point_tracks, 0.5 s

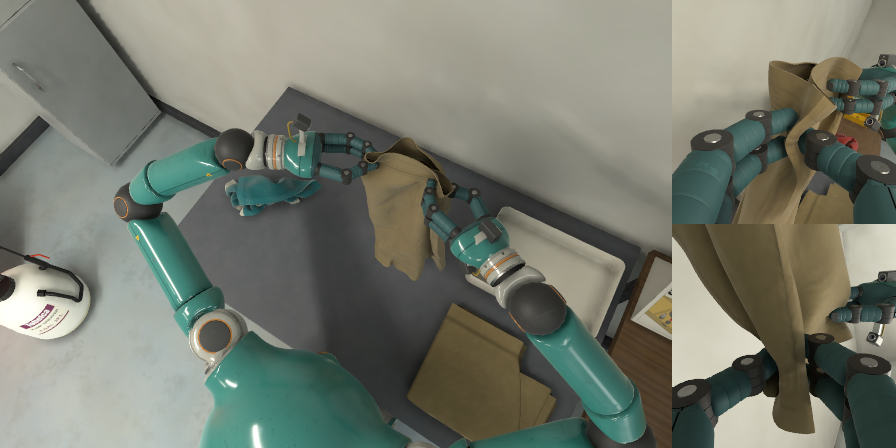R 165 -57 704, -48 -74 47, -88 40 -27, 0, tips 0 -10 143, 12 6 146, -12 7 147. L 59 -112 742, 100 7 -2, -7 83 -55, 0, tips 0 12 145, 12 1 145, -12 -1 146. Base. Camera 1170, -10 -39 -92
0: (482.8, 244.3, 0.647)
1: (440.7, 186.2, 0.706)
2: (430.8, 190.8, 0.701)
3: (0.000, -0.010, 0.143)
4: (0.012, 0.006, 0.146)
5: (-0.012, 0.007, 0.147)
10: (300.1, 153.1, 0.745)
11: (369.1, 162.3, 0.736)
12: (369.4, 153.6, 0.747)
13: (0.000, 0.012, 0.145)
14: (0.012, 0.001, 0.145)
15: (-0.012, -0.001, 0.146)
base: (0.000, 0.000, 0.000)

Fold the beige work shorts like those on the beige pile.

0: (483.2, 245.0, 0.645)
1: (441.0, 186.7, 0.705)
2: (431.1, 191.3, 0.699)
3: (0.000, 0.015, 0.128)
4: (0.012, -0.017, 0.133)
5: (-0.012, -0.016, 0.133)
10: (300.0, 153.7, 0.744)
11: (369.0, 162.9, 0.735)
12: (369.4, 154.2, 0.746)
13: (0.000, -0.019, 0.126)
14: (0.012, 0.022, 0.133)
15: (-0.012, 0.020, 0.133)
base: (-0.076, -0.064, 0.000)
